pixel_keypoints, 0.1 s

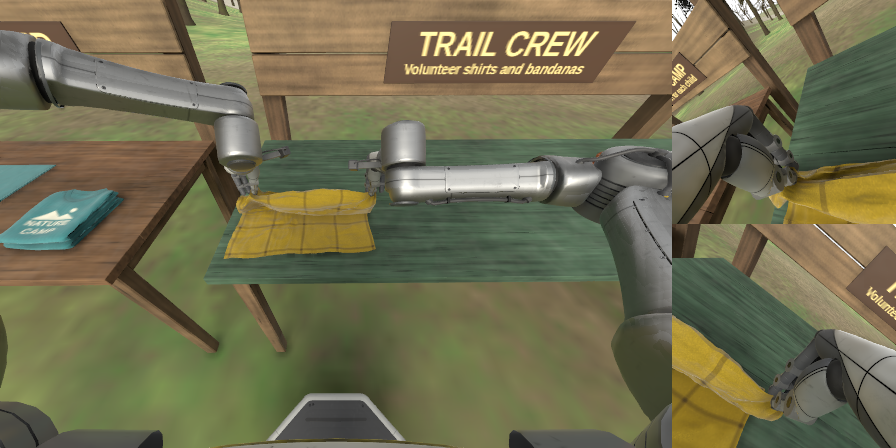R 100 -96 632, -1 62 79, -2 -79 62, 0, tips 17 43 134, 27 55 136, 7 52 135, -11 51 132. L -233 -98 635, -6 62 79, 53 69 -50, 0, tips 18 -44 134, 26 -56 136, 5 -54 135, -11 -51 132. Base. Head 0 46. Camera 1316, 0 -69 -72

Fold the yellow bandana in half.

R542405497536462499535455499t505538479i492477488m499488493r500500500 L405404494417461497414454497t505463480i493524488m500510494r500500500 B500500500
